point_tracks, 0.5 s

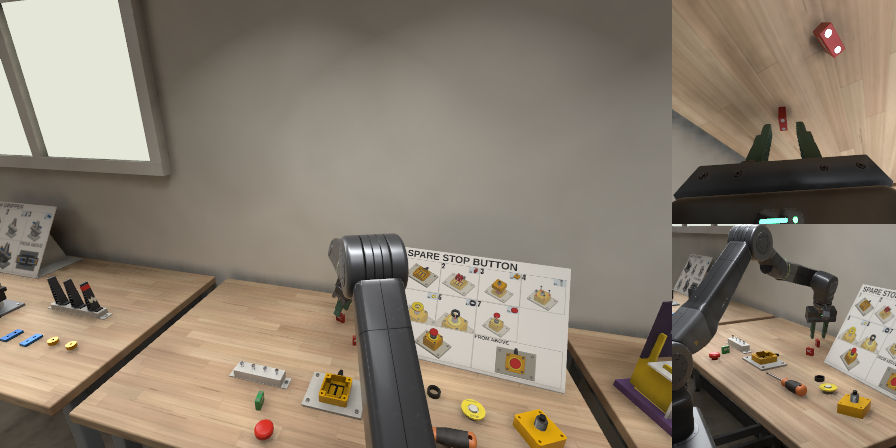R 18 272 985, -27 82 51, -61 27 -75, 34. Base. Camera 639, 0 -94 -34
0: (351.8, 281.1, 0.924)
1: (345.7, 304.2, 1.006)
2: (335.6, 312.3, 0.965)
base: (0.000, 0.000, 0.000)

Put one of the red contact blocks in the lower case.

0: (351.1, 286.4, 0.932)
1: (341.9, 311.2, 1.001)
2: (338.2, 314.2, 0.987)
